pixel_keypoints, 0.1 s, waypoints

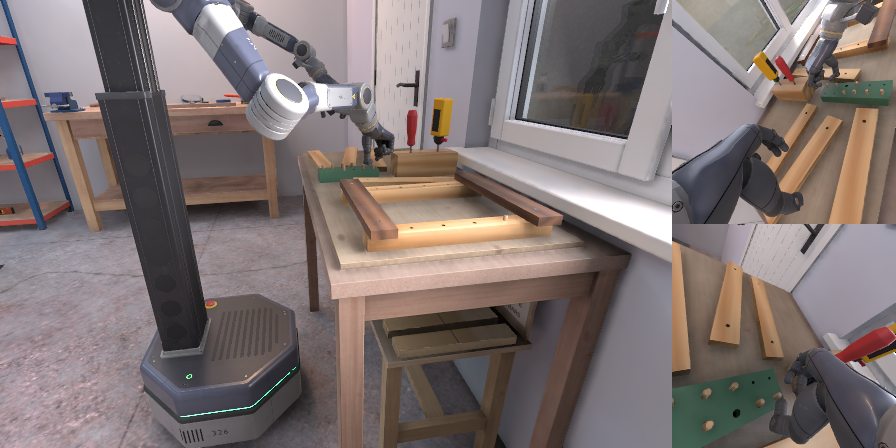R 116 -182 1071, 6 90 43, 59 -38 71, 12, tips 18 28 106, 18 66 108, 6 44 74, -10 40 66, -21 39 60. L -11 -396 1277, 2 92 39, -90 -16 42, 60, tips 15 -9 125, 23 -84 126, 6 -84 125, -10 -40 66, -22 -39 59. Base. Camera 1065, -2 -92 -39

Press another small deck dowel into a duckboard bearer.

R537355504535416507539413501t500503500i500495500m500500500r500501499l500500500 L495282499485335501507336497t500500500i500500500m500500500r500500500l500500500 B500500500
